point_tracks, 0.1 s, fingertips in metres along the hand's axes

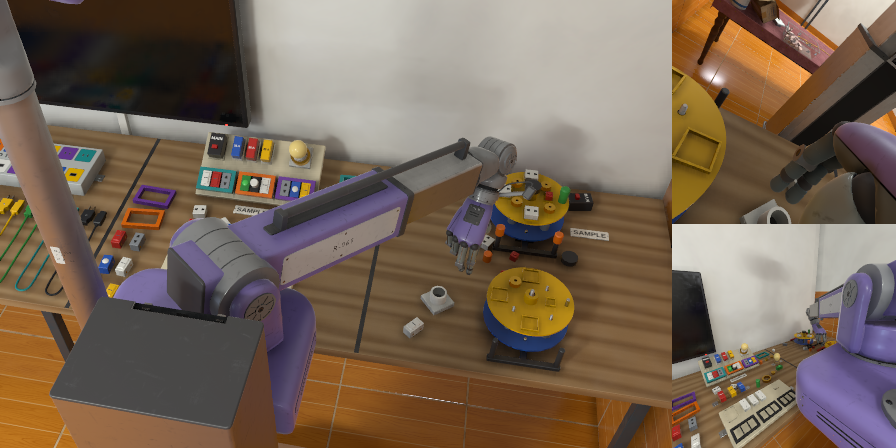R 286 76 1576, 1 69 72, -48 63 -61, 37, tips 15 22 122, 24 74 123, 6 74 123, -8 31 78, -18 32 70. Base. Camera 1312, 0 -69 -72
0: (476.8, 219.2, 1.490)
1: (474.3, 249.8, 1.593)
2: (464.3, 267.5, 1.559)
3 thumb: (0.015, 0.022, 0.122)
4 index: (0.024, 0.074, 0.123)
5 middle: (0.006, 0.074, 0.123)
6 ring: (-0.008, 0.031, 0.078)
7 little: (-0.018, 0.032, 0.070)
base: (0.000, 0.000, 0.000)

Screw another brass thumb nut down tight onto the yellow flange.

0: (442.9, 210.6, 1.507)
1: (439.9, 240.5, 1.612)
2: (434.8, 259.5, 1.574)
7 little: (-0.018, 0.033, 0.071)
